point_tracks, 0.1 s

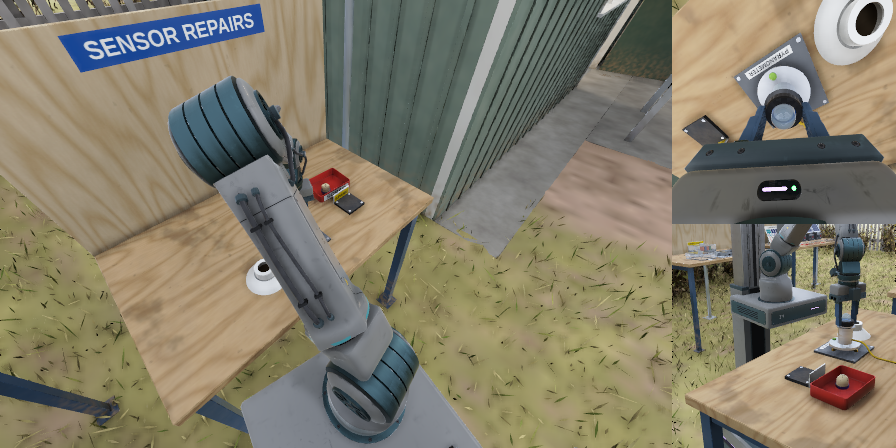R -121 -19 811, 0 67 74, -94 25 -23, 50. Base. Camera 695, 0 -67 -74
0: (289.6, 185.9, 0.722)
1: (305.8, 213.8, 0.819)
2: (283.0, 219.6, 0.803)
base: (0.000, 0.000, 0.000)

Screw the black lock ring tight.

0: (289.6, 186.2, 0.723)
1: (308.8, 213.7, 0.821)
2: (280.0, 220.3, 0.803)
